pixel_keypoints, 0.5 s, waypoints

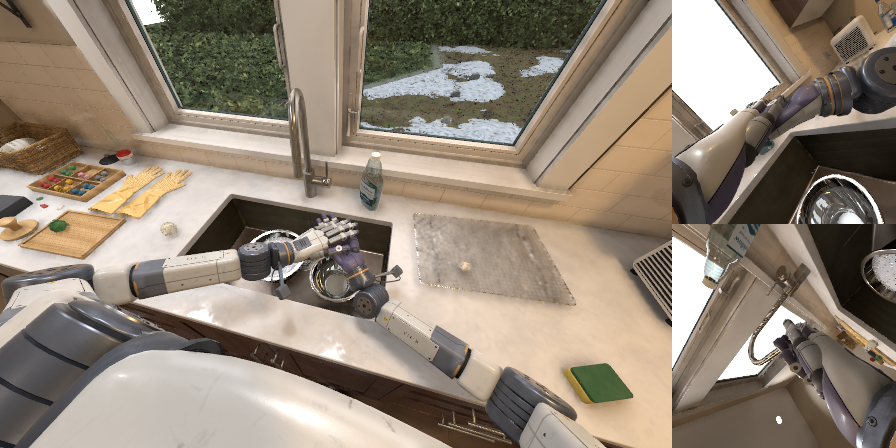R 13 -16 581, -23 -90 -38, -42 -26 87, 29, tips 56 104 74, 27 143 97, 4 152 102, -18 145 98, -39 121 88. L -8 88 652, 52 33 79, -71 69 18, 29, tips 56 -104 75, 27 -143 97, 4 -153 102, -19 -145 98, -39 -120 89. Base. Head 22 48. Camera 1548, 0 -67 -74

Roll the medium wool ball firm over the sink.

R512547499508493492499485503t500500500i500500500m500502501r500500500l499502497 L460539475481563480495543477t499500500i500500500m500500500r501500499l499497496 B500500500
